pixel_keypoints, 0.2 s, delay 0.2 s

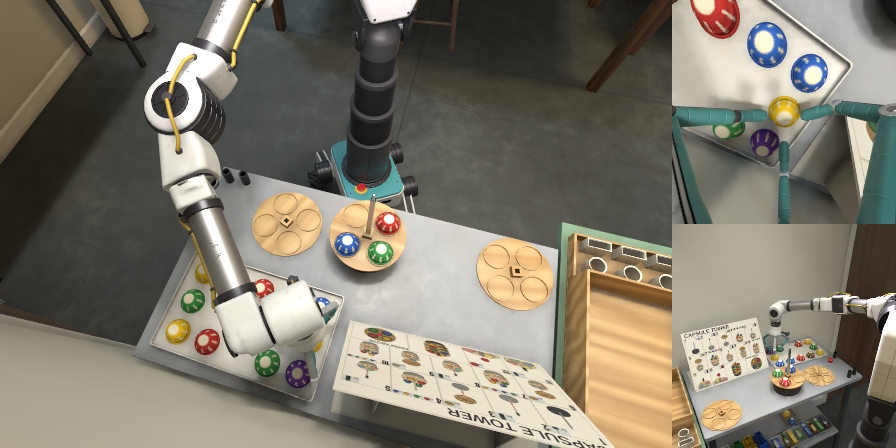R -59 251 818, 1 42 91, 96 26 -13, 50, tips 0 -31 171, 27 16 171, -27 16 170. Base. Camera 879, -1 -41 -91

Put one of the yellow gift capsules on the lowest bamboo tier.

R468658534457663530489679529t500499500i500500500m500500500 B500500500
